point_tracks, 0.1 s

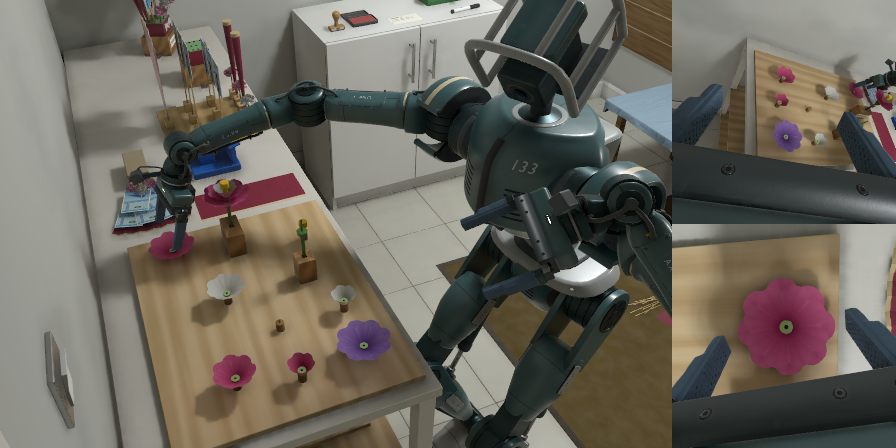R -386 15 1547, -24 86 45, -51 -50 70, 110. L 208 46 964, -87 38 30, -14 -79 59, 110. Base. Camera 1021, -4 -79 -61
0: (174.1, 183.5, 1.493)
1: (177.2, 244.6, 1.502)
2: (158.3, 215.7, 1.593)
10: (561.4, 223.1, 0.928)
11: (468.1, 219.2, 1.003)
12: (492.6, 293.8, 0.926)
base: (0.000, 0.000, 0.000)

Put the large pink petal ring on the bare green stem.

0: (175.0, 185.5, 1.496)
1: (178.1, 246.5, 1.504)
2: (159.1, 217.6, 1.595)
